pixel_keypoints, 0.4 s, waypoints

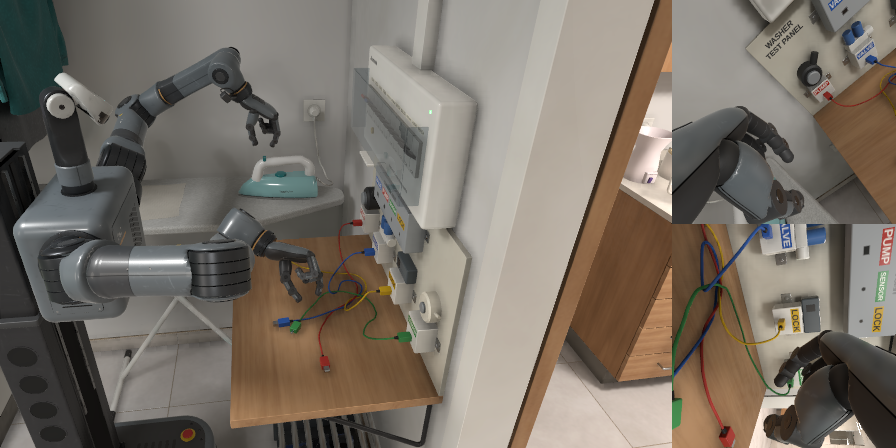R -64 157 1113, 33 92 -20, 94 -30 17, 18, tips 17 22 123, 26 70 125, 6 44 75, -13 40 67. L -207 -239 1394, -8 83 55, -98 3 -19, 18, tips 16 -23 124, 26 -71 125, 6 -43 75, -13 -40 67. Base. Camera 815, 3 -87 -50

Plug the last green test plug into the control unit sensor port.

R462523535452597535471596521t499500500i500500500m500500499r500500500 L428314500420375500436375501t500500500i500499500m500500500r500500499 B500500500
